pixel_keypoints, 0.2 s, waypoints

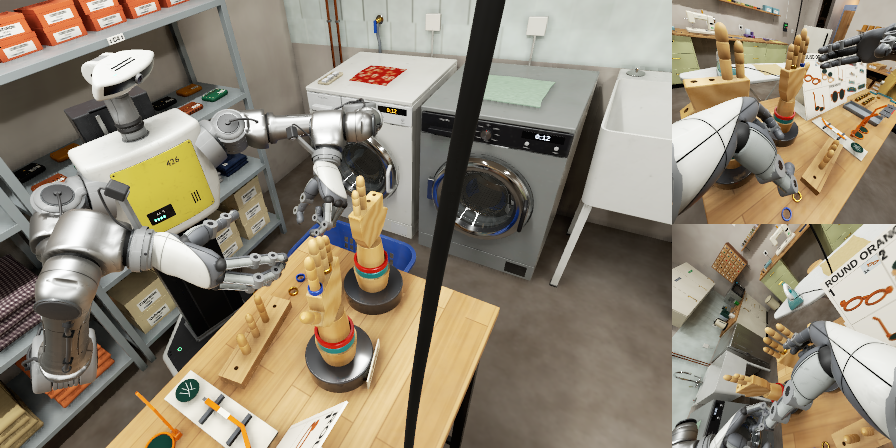R -130 20 625, 67 -31 67, 67 64 -38, 104, tips 9 -10 133, 25 112 135, 7 113 135, -11 113 131. L -63 10 834, -48 85 21, -57 -48 66, 25, tips 15 -20 123, 17 -75 123, 7 -47 80, -11 -43 71. Base. Camera 728, -12 -75 -65

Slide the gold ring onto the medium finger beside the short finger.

R348560500396481500442557500 L493461543464524542473538548t501496499i500500500m500500501r500500501
